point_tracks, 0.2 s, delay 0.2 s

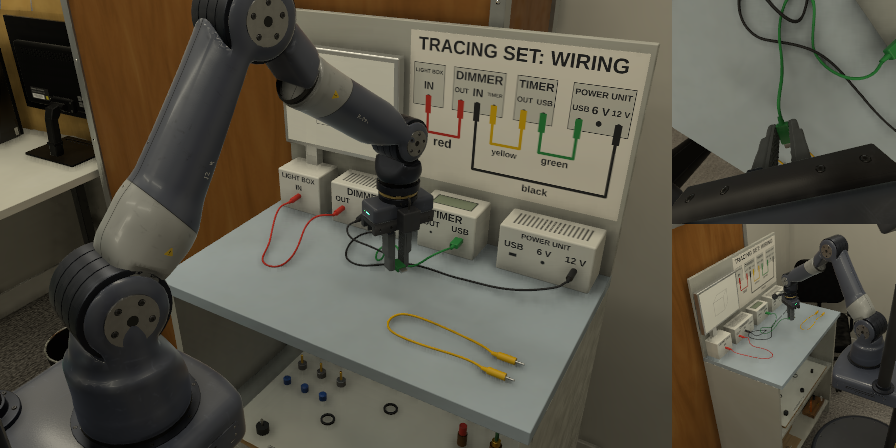R 103 62 1097, 3 88 48, 90 -23 37, 16. Base. Camera 663, -3 -88 -48
0: (396.9, 196.3, 1.039)
1: (386.3, 262.3, 1.090)
2: (404.6, 256.9, 1.103)
base: (0.000, 0.000, 0.000)

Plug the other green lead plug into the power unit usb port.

0: (443.2, 191.8, 1.049)
1: (438.9, 259.2, 1.094)
2: (440.8, 250.6, 1.118)
